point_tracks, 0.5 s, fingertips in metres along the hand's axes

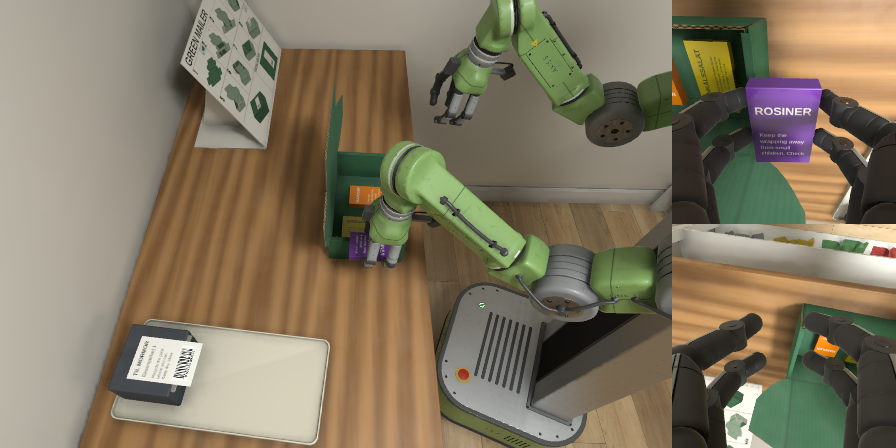R 235 -248 960, -24 45 86, 10 89 -44, 32, tips 19 -24 146, 18 24 147, -18 24 146, -18 -24 146. L 80 42 866, -13 47 87, -9 87 -48, 50, tips 19 32 146, 18 -34 146, -18 -33 147, -18 33 147. Base. Camera 867, 0 -55 -83
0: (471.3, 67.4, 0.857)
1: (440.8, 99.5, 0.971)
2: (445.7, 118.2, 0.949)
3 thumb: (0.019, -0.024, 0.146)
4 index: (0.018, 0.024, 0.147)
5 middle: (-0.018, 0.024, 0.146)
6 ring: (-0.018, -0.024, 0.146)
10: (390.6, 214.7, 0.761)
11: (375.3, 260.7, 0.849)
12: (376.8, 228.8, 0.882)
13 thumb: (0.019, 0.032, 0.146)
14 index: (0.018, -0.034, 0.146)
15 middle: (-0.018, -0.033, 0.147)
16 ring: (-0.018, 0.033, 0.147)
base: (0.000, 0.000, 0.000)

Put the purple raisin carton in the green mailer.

0: (471.2, 67.3, 0.857)
1: (440.7, 99.3, 0.972)
2: (445.6, 118.2, 0.949)
6 ring: (-0.018, -0.024, 0.147)
10: (389.6, 166.8, 0.823)
11: (374.6, 210.8, 0.915)
12: (375.7, 188.3, 0.941)
13 thumb: (0.019, 0.024, 0.145)
14 index: (0.018, -0.023, 0.145)
15 middle: (-0.018, -0.021, 0.144)
16 ring: (-0.018, 0.021, 0.145)
